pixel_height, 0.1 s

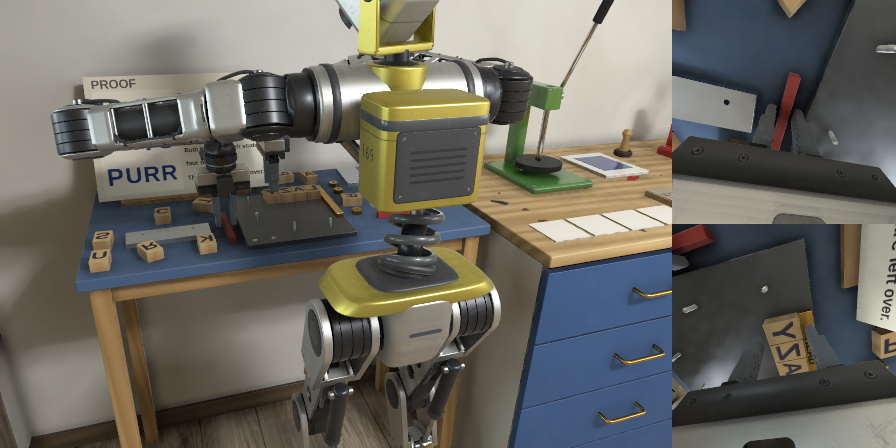R -152 431 1214, 0 100 0, -31 0 95, 56. L -240 470 1072, 0 100 0, 93 0 36, 22. Base. Camera 490, 1 41 91, 100 -1 0

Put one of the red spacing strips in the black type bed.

R270182057500500500500 L225219020500500500500 B500500500
